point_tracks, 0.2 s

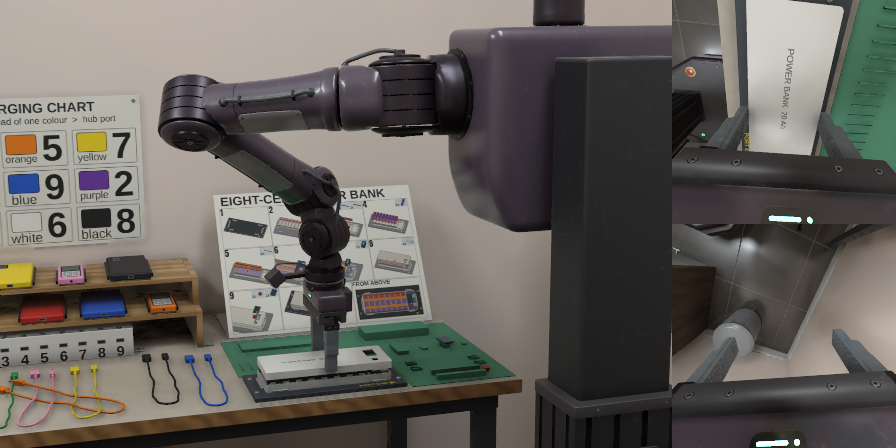R 503 24 2046, 1 98 18, -66 -13 74, 110. L -20 221 1706, 0 97 23, -26 -22 94, 79. Base. Camera 576, -1 -98 -18
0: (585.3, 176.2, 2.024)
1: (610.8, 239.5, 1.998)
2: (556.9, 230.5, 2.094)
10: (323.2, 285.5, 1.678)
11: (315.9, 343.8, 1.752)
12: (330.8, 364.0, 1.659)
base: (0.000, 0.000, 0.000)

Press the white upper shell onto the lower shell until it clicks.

0: (585.1, 176.2, 2.024)
1: (610.7, 239.5, 1.998)
2: (556.8, 230.5, 2.094)
10: (322.8, 287.8, 1.679)
11: (316.3, 346.9, 1.748)
12: (329.6, 365.1, 1.665)
